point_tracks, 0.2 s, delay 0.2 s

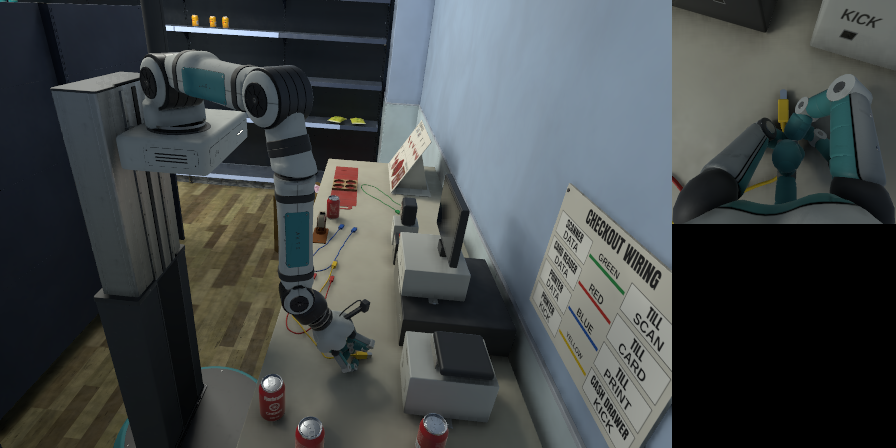R 49 322 1001, 53 69 50, -54 73 -42, 30, tips 0 23 111, 19 -10 106, 13 17 138, 16 -19 77, -19 -6 139. Base. Camera 760, 5 -88 -46
0: (328.4, 326.8, 0.942)
1: (360.1, 345.4, 1.012)
2: (349.4, 363.0, 0.991)
3: (0.000, 0.023, 0.111)
4: (0.019, -0.010, 0.106)
5: (0.013, 0.017, 0.138)
6: (0.016, -0.019, 0.077)
7: (-0.019, -0.006, 0.139)
base: (0.000, 0.000, 0.000)

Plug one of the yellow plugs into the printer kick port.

0: (328.9, 327.2, 0.944)
1: (359.9, 346.6, 1.013)
2: (349.9, 362.9, 0.993)
3: (0.000, 0.025, 0.109)
4: (0.019, -0.010, 0.105)
5: (0.008, 0.012, 0.135)
6: (0.015, -0.019, 0.081)
7: (-0.013, -0.004, 0.134)
